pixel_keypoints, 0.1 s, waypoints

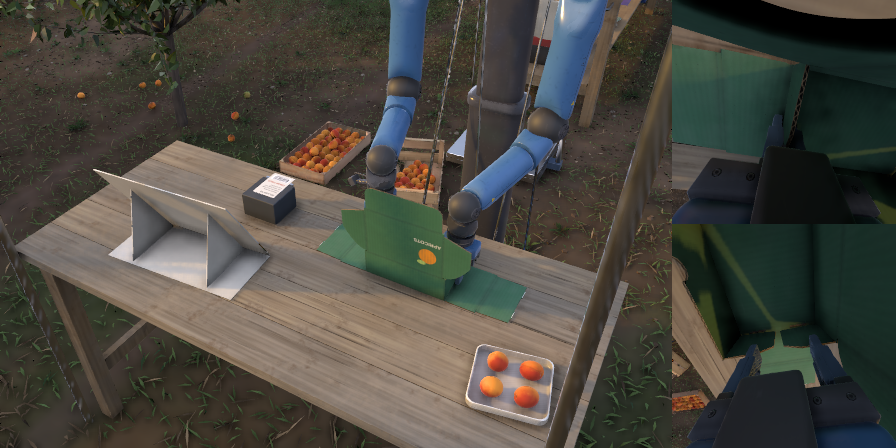R 116 23 1651, 2 81 59, -50 52 -69, 70. L 311 137 1605, 3 79 61, -85 -30 43, 8. Base. Camera 1120, -3 -79 -61

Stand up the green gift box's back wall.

R542461502550501505534532502 L621532505614583504621587506 B500500500
